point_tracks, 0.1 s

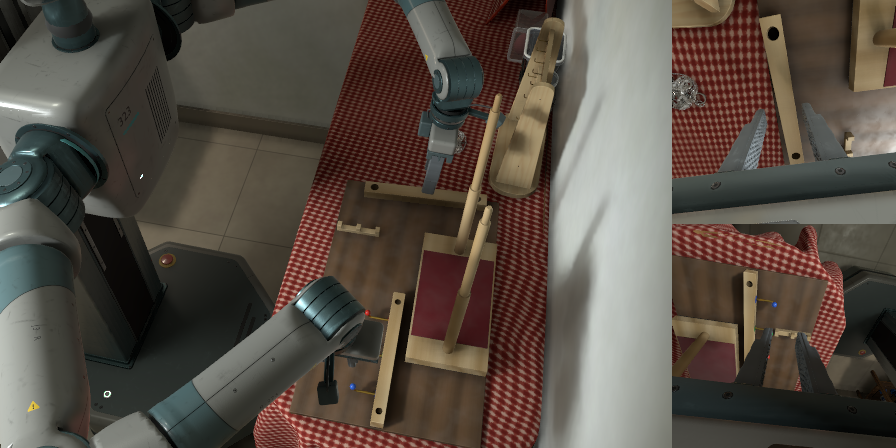R 4 202 1042, 5 37 93, -98 -15 12, 33. L 189 -95 1357, -7 58 81, -18 79 -59, 50. Base. Camera 1113, 0 -59 -80
0: (333.3, 337.7, 0.931)
1: (354.6, 357.6, 1.039)
2: (320.7, 351.4, 1.045)
10: (441.0, 134.2, 1.260)
11: (427.5, 188.9, 1.337)
12: (431.0, 162.8, 1.378)
base: (0.000, 0.000, 0.000)

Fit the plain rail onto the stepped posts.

0: (333.2, 337.8, 0.931)
1: (354.5, 357.6, 1.039)
2: (320.6, 351.5, 1.045)
10: (438.5, 139.6, 1.271)
11: (425.5, 193.7, 1.347)
12: (428.4, 167.5, 1.389)
